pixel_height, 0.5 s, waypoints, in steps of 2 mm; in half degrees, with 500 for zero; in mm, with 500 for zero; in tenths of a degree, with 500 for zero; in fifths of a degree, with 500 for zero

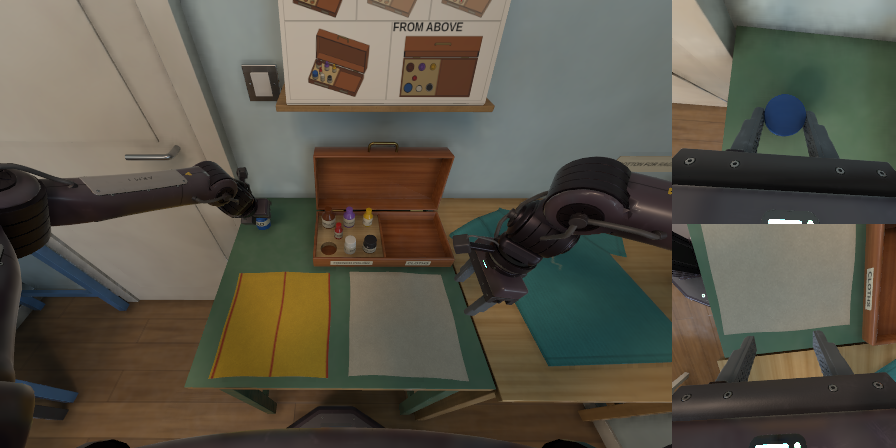R 270 484 240, -14 99 1, 5 0 100, 64. L -241 574 551, 1 84 54, 100 0 -1, 44. Base. Head 0 48. Camera 1432, 0 75 67, 100 0 0

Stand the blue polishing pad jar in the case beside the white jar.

R465292474 L263207452499504501492 B500500500
